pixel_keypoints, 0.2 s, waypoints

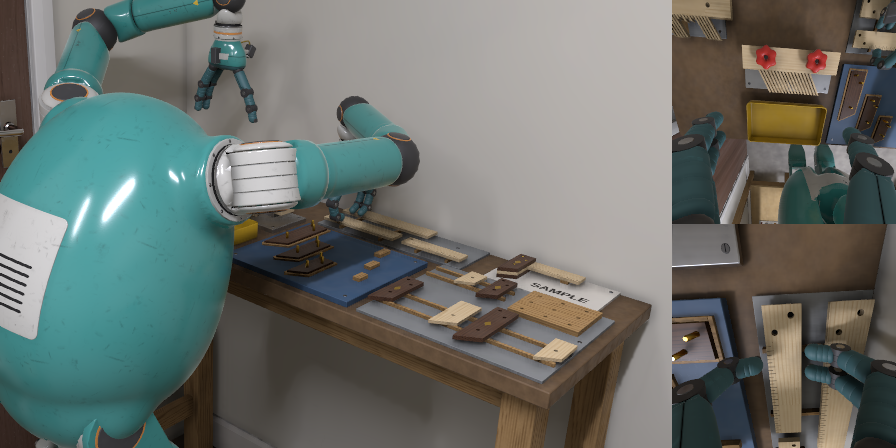R 28 -13 1882, -5 94 35, 62 -24 74, 40, tips 0 -29 129, 12 28 131, -12 28 131. L -231 -243 1819, -6 94 34, 79 25 -56, 126, tips 0 75 145, 12 -74 147, -12 -74 147. Base. Camera 640, 5 -94 -34

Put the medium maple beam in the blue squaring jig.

R515416502502500501520489503i500500500m500500500 L391243500
